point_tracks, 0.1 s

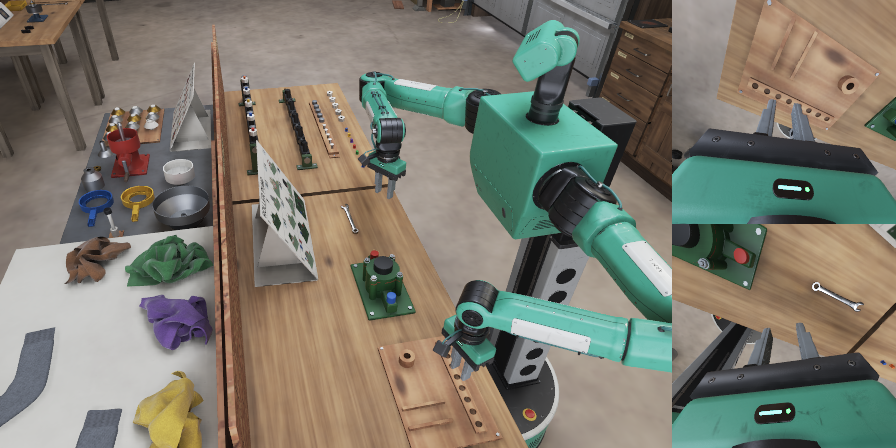R 149 -100 1542, -2 79 62, -72 -44 54, 36. L 273 317 1094, 0 78 62, -47 -55 69, 24. Base. Camera 1083, 1 -78 -62
0: (386.3, 156.7, 1.468)
1: (390.3, 194.1, 1.527)
2: (376.3, 186.9, 1.557)
10: (469.0, 332.5, 1.019)
11: (453.4, 360.4, 1.109)
12: (466.3, 375.5, 1.079)
base: (0.000, 0.000, 0.000)

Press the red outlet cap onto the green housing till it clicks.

0: (387.7, 149.3, 1.479)
1: (391.7, 186.6, 1.539)
2: (377.8, 179.5, 1.569)
10: (469.0, 332.2, 1.019)
11: (453.4, 360.1, 1.109)
12: (466.3, 375.2, 1.079)
